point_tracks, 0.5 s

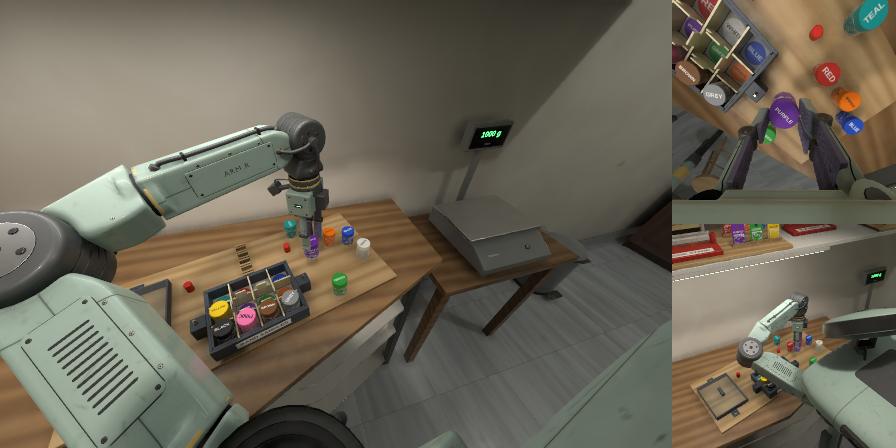R -64 31 559, 0 77 64, 28 -61 74, 37. Base. Camera 1354, 0 -77 -64
0: (305.1, 194.5, 0.482)
1: (304.7, 243.3, 0.538)
2: (313.1, 228.3, 0.580)
base: (0.000, 0.000, 0.000)

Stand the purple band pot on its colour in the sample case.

0: (250.3, 212.8, 0.420)
1: (256.6, 265.5, 0.476)
2: (269.3, 247.7, 0.516)
